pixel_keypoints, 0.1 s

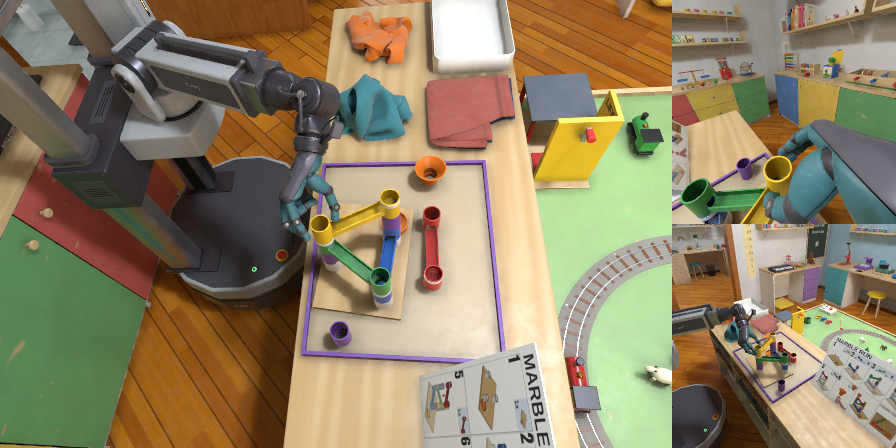R -32 2 821, 46 83 33, -84 52 -15, 50, tips 15 15 122, 23 79 123, 6 80 123, -9 32 78, -18 32 70. Base. Camera 1662, -14 -48 -87

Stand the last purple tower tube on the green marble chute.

R449411481495480481465509482t500499500i500500500m500500500r500500499l500500501
